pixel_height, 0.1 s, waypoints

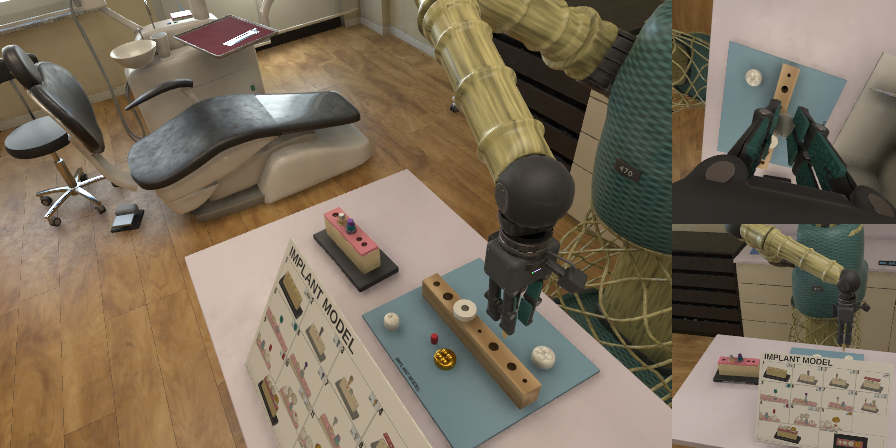R 191 608 448, 0 100 0, -89 0 -45, 20. Base. Camera 794, -8 66 74, 99 12 0

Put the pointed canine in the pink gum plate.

R454266195500500499494 B500500500
